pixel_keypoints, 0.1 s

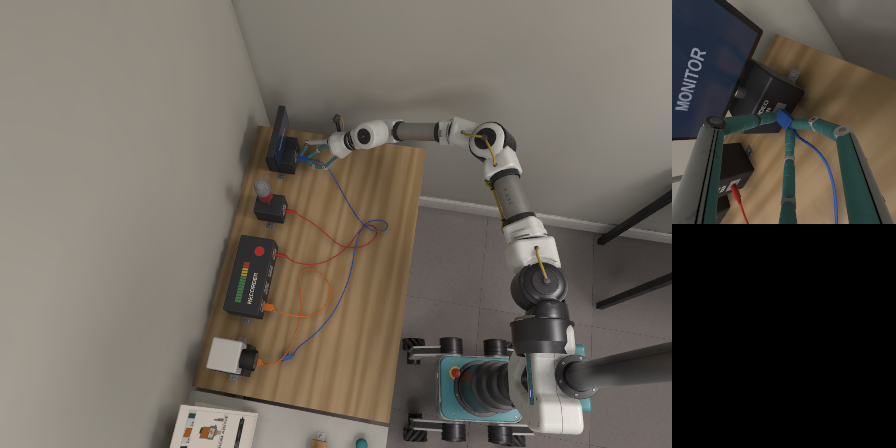R -100 -227 1735, -70 13 70, 69 34 64, 23, tips 0 -18 200, 6 16 201, -9 16 202. Camera 1619, -4 -32 -95

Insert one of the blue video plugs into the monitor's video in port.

R490384497462394499468399493t500500500i495486497m507486497
